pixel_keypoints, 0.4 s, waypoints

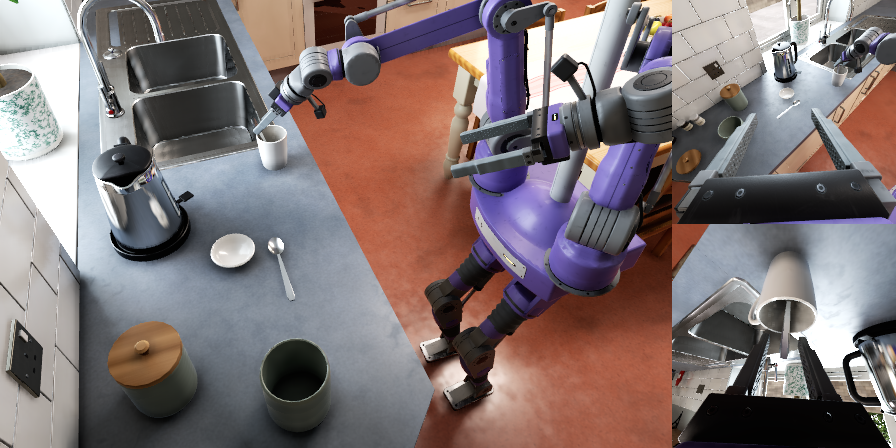R -190 -258 1223, -61 38 70, -31 69 -65, 42. L 191 -105 699, -83 16 54, 33 -64 69, 80. Camera 839, -1 -68 -73

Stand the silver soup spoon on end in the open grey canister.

R464282459444317464434337463 L654397546596412563573460573
